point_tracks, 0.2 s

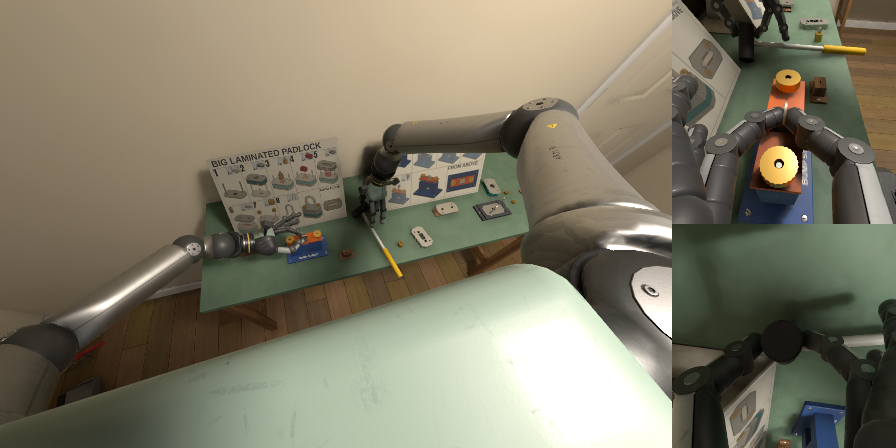R 115 -69 856, -15 50 85, 45 80 -40, 28, tips 0 -25 145, 23 81 144, 0 21 147, -23 81 144. L -116 44 731, 89 -8 45, 30 84 -46, 0, tips 0 8 144, 23 -76 146, 0 -5 146, -23 -76 146. Base. Head -16 58. Camera 1601, 0 -52 -85
0: (374.6, 184.6, 0.754)
1: (362.0, 200.1, 0.866)
2: (368.3, 209.9, 0.847)
3: (0.000, -0.025, 0.145)
4: (0.023, 0.081, 0.144)
5: (0.000, 0.021, 0.147)
6: (-0.023, 0.081, 0.144)
10: (261.4, 240.6, 0.678)
11: (300.3, 239.2, 0.727)
12: (298.9, 233.9, 0.736)
13: (0.000, 0.008, 0.144)
14: (0.023, -0.076, 0.146)
15: (0.000, -0.005, 0.146)
16: (-0.023, -0.076, 0.146)
base: (0.000, 0.000, 0.000)
head: (-0.286, 1.021)

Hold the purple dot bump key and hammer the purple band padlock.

0: (374.3, 185.4, 0.760)
1: (364.2, 202.4, 0.870)
2: (368.4, 209.0, 0.856)
3: (0.000, -0.020, 0.144)
4: (0.023, 0.081, 0.143)
5: (0.000, 0.013, 0.144)
6: (-0.023, 0.081, 0.143)
10: (261.6, 240.7, 0.678)
11: (300.4, 239.2, 0.726)
12: (299.0, 233.9, 0.736)
13: (0.000, -0.007, 0.137)
14: (0.023, -0.078, 0.146)
15: (0.000, 0.022, 0.129)
16: (-0.023, -0.078, 0.145)
head: (-0.284, 1.019)
